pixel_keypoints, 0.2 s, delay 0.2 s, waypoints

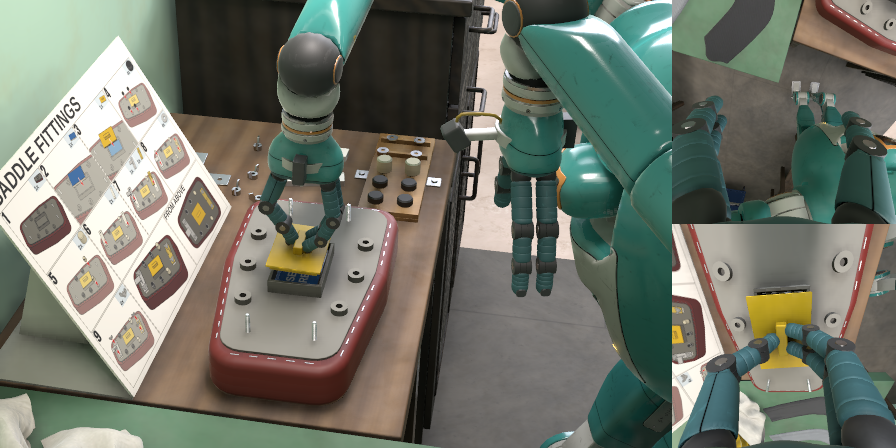R -42 14 1393, -5 83 56, 98 14 -12, 5, tips 0 -13 144, 12 9 146, -12 9 146. L 178 11 1102, -1 83 56, -6 -56 83, 126, tips 0 75 145, 12 -74 147, -12 -74 147. Base. Camera 912, 1 -83 -56

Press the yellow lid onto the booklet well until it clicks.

R462393512459520507475522506t500533478i500473484m500474485 L692356500665456500694581500 B500500500
